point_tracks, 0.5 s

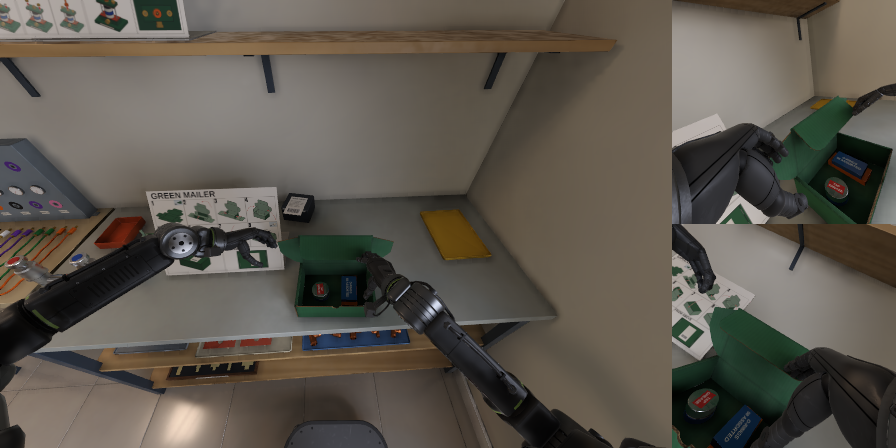R 73 140 599, -32 42 85, -12 -91 40, 81, tips 13 -11 103, 17 88 104, 3 89 105, -9 91 101, -24 88 86. L -184 79 591, 51 67 53, -41 74 -54, 48, tips 13 -9 104, 18 -70 105, 3 -70 105, -11 -71 102, -23 -72 92. Base. Head 0 45. Camera 705, 0 -71 -71
0: (385.0, 263.6, 0.497)
1: (365.5, 295.1, 0.578)
2: (359.2, 257.3, 0.619)
3: (0.013, -0.011, 0.103)
4: (0.017, 0.088, 0.104)
5: (0.003, 0.089, 0.105)
6: (-0.009, 0.091, 0.101)
7: (-0.024, 0.088, 0.086)
10: (230.7, 222.3, 0.527)
11: (257.6, 263.9, 0.572)
12: (272.5, 242.9, 0.609)
13: (0.013, -0.009, 0.104)
14: (0.018, -0.070, 0.105)
15: (0.003, -0.070, 0.105)
16: (-0.011, -0.071, 0.102)
17: (-0.023, -0.072, 0.092)
base: (0.000, 0.000, 0.000)
head: (-0.005, 0.783)

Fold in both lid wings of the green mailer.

0: (418.4, 251.5, 0.536)
1: (380.5, 286.0, 0.573)
2: (377.9, 253.2, 0.639)
4: (0.017, 0.089, 0.105)
6: (-0.010, 0.090, 0.102)
10: (228.3, 234.3, 0.555)
11: (270.0, 263.3, 0.575)
12: (274.7, 244.8, 0.629)
13: (0.013, -0.008, 0.104)
14: (0.017, -0.069, 0.105)
15: (0.004, -0.070, 0.105)
16: (-0.011, -0.070, 0.102)
17: (-0.023, -0.072, 0.091)
